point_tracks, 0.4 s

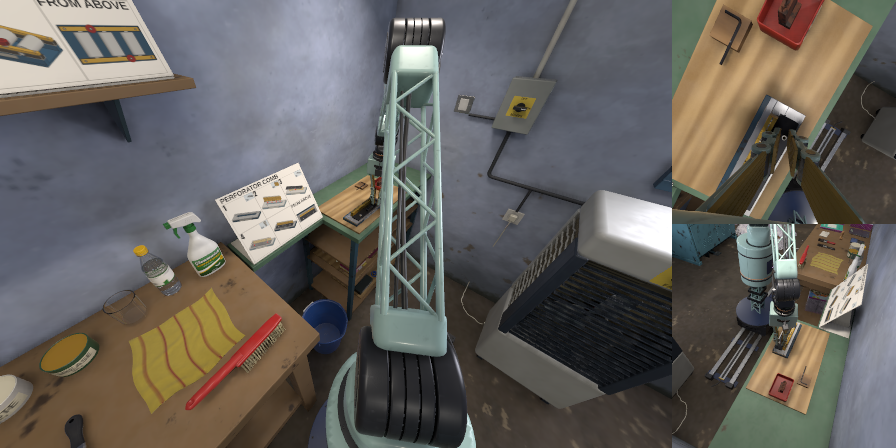R 215 -129 1197, 0 76 65, 94 22 -26, 15. Base. Camera 1600, 0 -76 -65
0: (378.1, 179.0, 1.119)
1: (372.2, 198.3, 1.202)
2: (378.5, 199.5, 1.192)
base: (0.000, 0.000, 0.000)

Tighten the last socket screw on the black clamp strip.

0: (378.1, 179.0, 1.119)
1: (373.4, 198.5, 1.200)
2: (377.2, 199.3, 1.194)
